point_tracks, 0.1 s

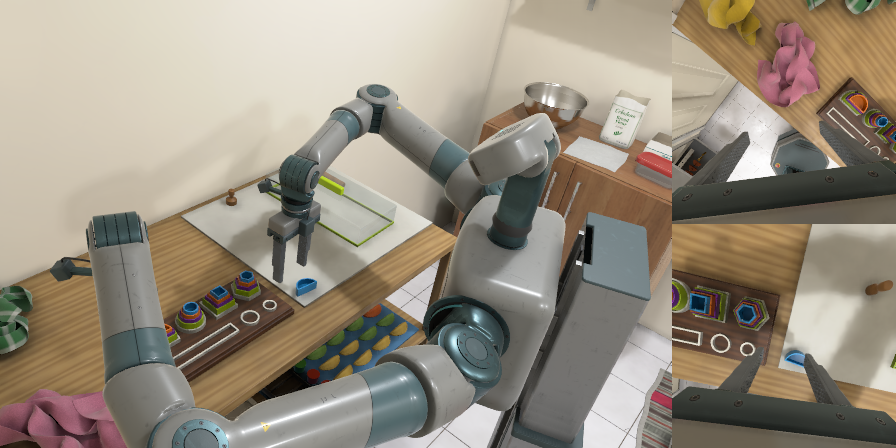R -108 104 1457, -12 81 58, 60 -40 69, 74. L -325 230 997, -10 81 58, -13 -59 80, 128. Base. Camera 1023, 11 -81 -58
0: (293.1, 226.1, 1.388)
1: (275.7, 276.4, 1.425)
2: (301.9, 258.3, 1.490)
10: (126.2, 311.7, 0.928)
11: (138.7, 332.5, 1.056)
12: (126.6, 403.6, 0.938)
base: (0.000, 0.000, 0.000)

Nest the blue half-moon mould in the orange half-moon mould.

0: (309.0, 230.6, 1.405)
1: (289.1, 278.4, 1.447)
2: (319.6, 264.0, 1.502)
10: (126.2, 311.6, 0.928)
11: (138.7, 332.5, 1.057)
12: (126.6, 403.6, 0.938)
